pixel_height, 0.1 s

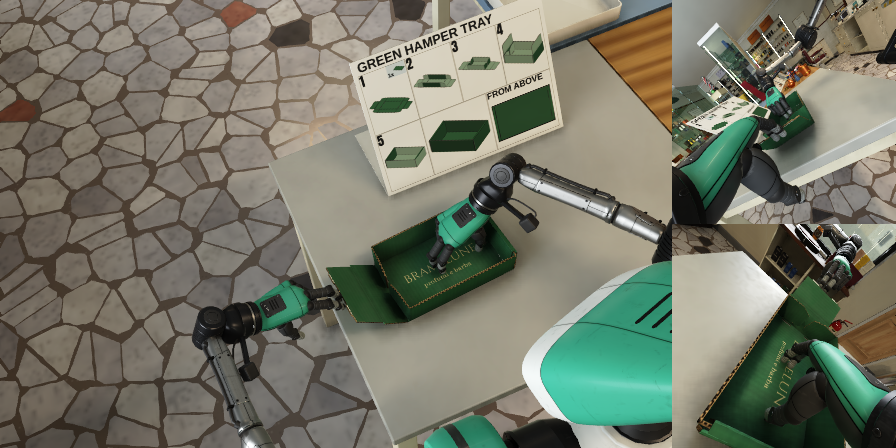R 86 1309 782, -1 100 1, -90 0 -44, 72, tips 15 3 125, 24 91 125, 6 89 125, -10 40 66, -22 39 60. L -189 1262 637, 41 89 21, -79 46 -40, 84, tips 15 2 124, 23 -96 126, 7 -97 126, -10 -40 66, -21 -39 60. Base. Camera 1327, -10 83 55, 99 12 0

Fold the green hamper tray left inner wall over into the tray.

R459257009500500498501t500500500i500498500m500502500r500500500l500500500 L326314062500501500486t500490500i500508500m500508500r500500500l500500500 B500500500
